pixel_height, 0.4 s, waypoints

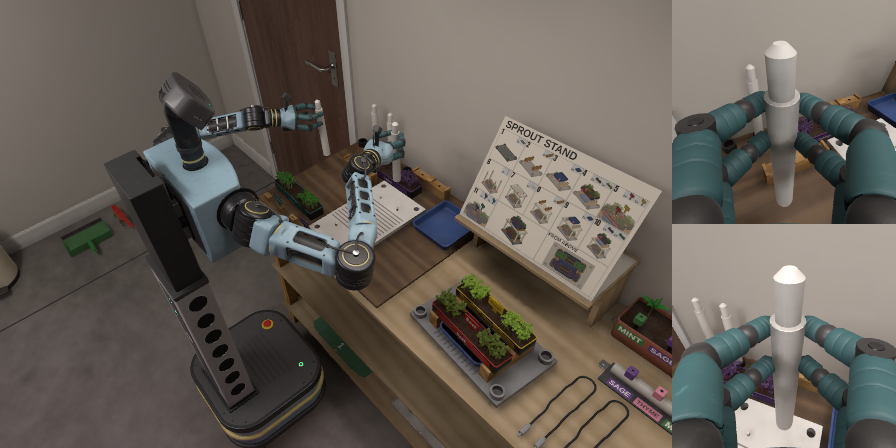R 82 930 1289, 52 19 83, 85 -1 -53, 16, tips 19 -13 130, 19 19 130, -19 18 131, -19 -14 130. L -157 979 1529, 96 19 21, 21 0 -98, 15, tips 18 14 130, 19 -17 131, -19 -17 131, -19 15 130. Base. Camera 1254, -7 70 71, 100 10 0

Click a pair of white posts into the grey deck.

R390144348500512500485t500537473i500448450m500448449r500549451 L313118280500501500485t500462472i500552447m500551449r500451453 B500500500
